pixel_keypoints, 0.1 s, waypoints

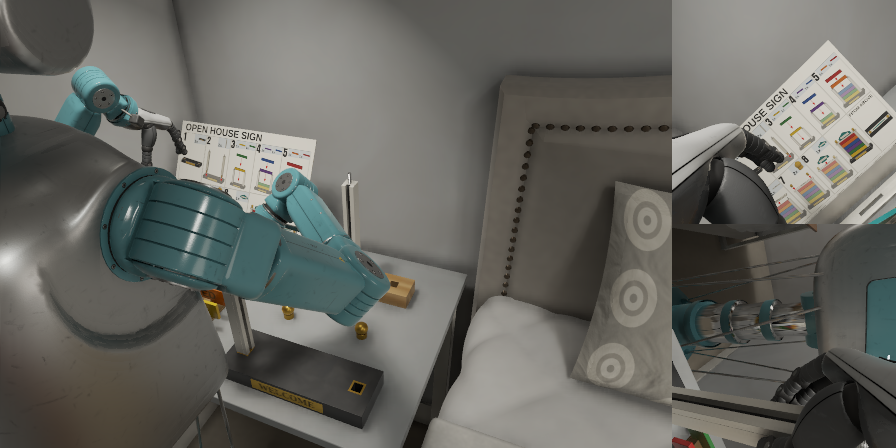R -213 104 1020, -53 52 67, -41 53 -74, 24, tips 16 26 124, 24 65 125, 6 65 126. L -381 -141 1136, 6 83 55, -42 52 -74, 96, tips 15 12 123, 21 -106 124, 4 -106 125. Base. Camera 1613, -6 -83 -55

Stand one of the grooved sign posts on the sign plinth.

R419535502400567504387590500t500497500i500503500m500503500 L315327499
